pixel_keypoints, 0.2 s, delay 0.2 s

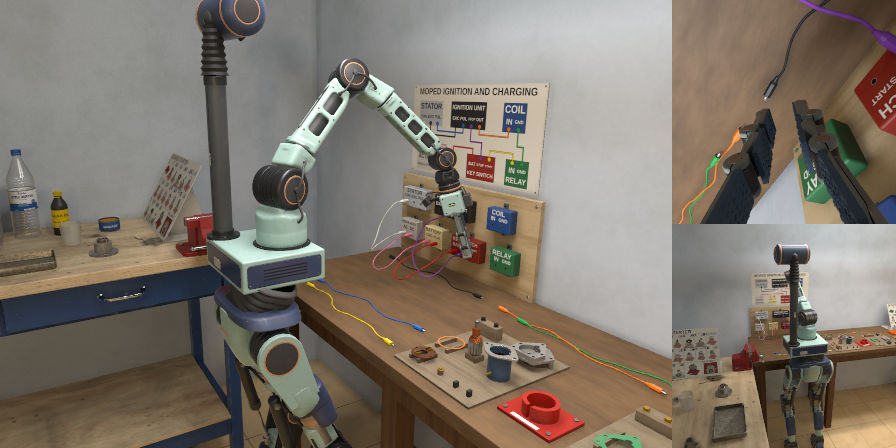R 387 77 1547, 29 94 16, 30 -25 92, 21. Base. Camera 599, 0 -97 -25

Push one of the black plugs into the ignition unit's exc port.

R628494502633556497641551490 B500500500
